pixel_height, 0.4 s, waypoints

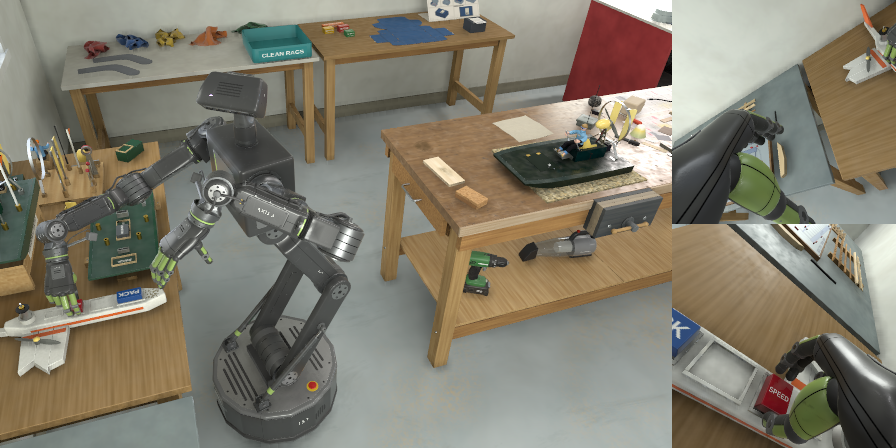R -751 1167 1082, 0 100 -1, 31 -1 -95, 46, tips 15 16 125, 24 77 126, 6 77 125, -10 40 66, -21 39 60. L -338 844 895, 0 100 0, 86 0 51, 96, tips 15 12 123, 21 -106 124, 4 -106 125, -13 -107 122, -28 -104 102. Base. Camera 1231, 1 62 78, 100 -1 0

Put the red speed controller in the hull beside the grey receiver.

R074304061500500500477t500504500i500489500m500492500r500500500l500500499 L183267387500500500500 B500500500
